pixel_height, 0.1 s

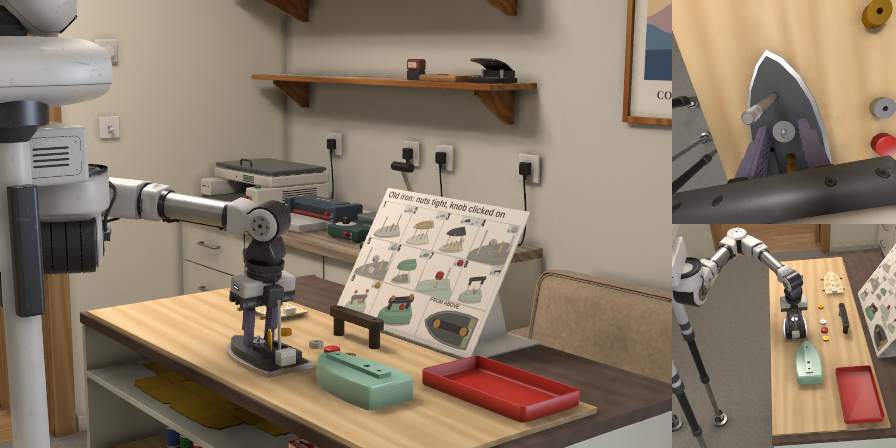R -142 530 1836, -10 99 12, 80 1 60, 34. Base. Camera 580, 0 17 99, 100 0 0

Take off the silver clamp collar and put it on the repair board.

R258337050500500500482 B500500500
